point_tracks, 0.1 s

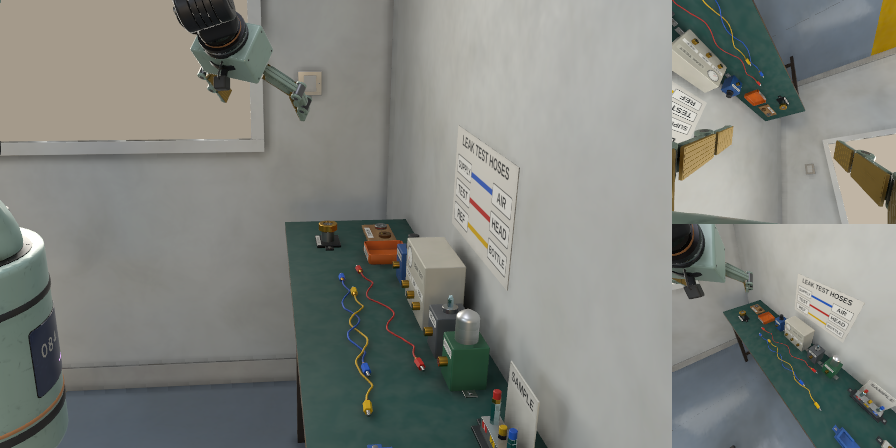R -150 -252 1462, 21 36 91, -91 -26 31, 176. Base. Camera 708, 1 -95 -32
0: (245.9, 73.1, 1.352)
1: (305.9, 114.2, 1.431)
2: (224.7, 95.3, 1.492)
base: (0.000, 0.000, 0.000)

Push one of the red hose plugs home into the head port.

0: (243.9, 82.8, 1.355)
1: (302.9, 124.9, 1.434)
2: (219.7, 109.4, 1.490)
